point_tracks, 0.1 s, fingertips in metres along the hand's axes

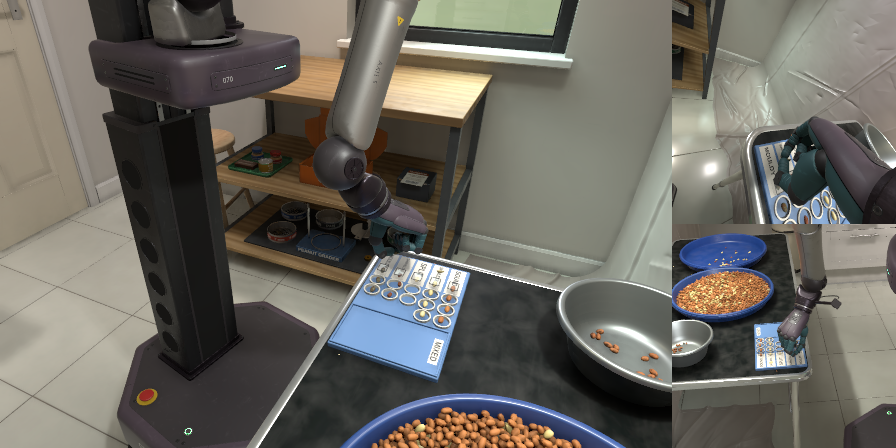R 105 58 803, 1 85 52, 92 -22 34, 0, tips 18 38 106, 19 52 107, 6 43 69, -10 41 61, -22 40 56. Base. Camera 486, 1 -86 -51
0: (398.6, 196.1, 0.741)
1: (389.3, 257.4, 0.800)
2: (399.2, 254.7, 0.807)
3 thumb: (0.018, 0.038, 0.106)
4 index: (0.019, 0.052, 0.107)
5 middle: (0.006, 0.043, 0.069)
6 ring: (-0.010, 0.041, 0.061)
7 little: (-0.022, 0.040, 0.056)
base: (0.000, 0.000, 0.000)

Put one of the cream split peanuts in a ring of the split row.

0: (406.6, 203.3, 0.714)
1: (395.8, 265.3, 0.776)
2: (407.4, 264.7, 0.777)
3 thumb: (0.018, 0.039, 0.105)
4 index: (0.019, 0.050, 0.106)
